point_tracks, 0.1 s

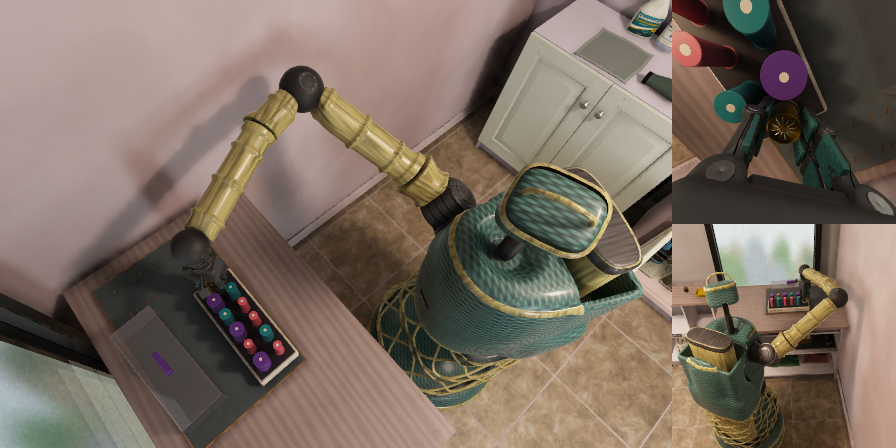R -334 160 1165, -3 46 89, -100 -7 0, 36. Base. Camera 1212, 3 -47 -88
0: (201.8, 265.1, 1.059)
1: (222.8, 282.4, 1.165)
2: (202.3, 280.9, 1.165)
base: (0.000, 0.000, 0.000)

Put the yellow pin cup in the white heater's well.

0: (202.3, 265.8, 1.062)
1: (222.5, 283.0, 1.168)
2: (203.4, 281.6, 1.169)
